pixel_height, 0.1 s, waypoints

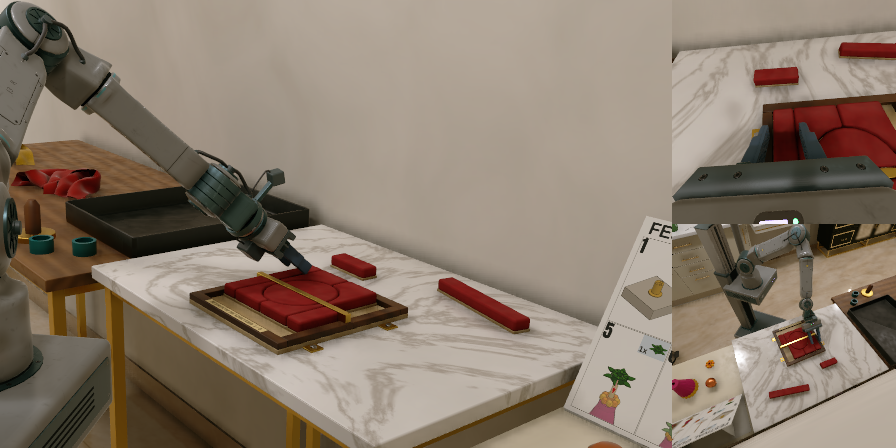R -56 466 1428, 58 67 46, 63 -1 -78, 42. Base. Camera 515, 1 27 96, 100 -4 0

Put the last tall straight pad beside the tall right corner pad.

R294258055 B500500500
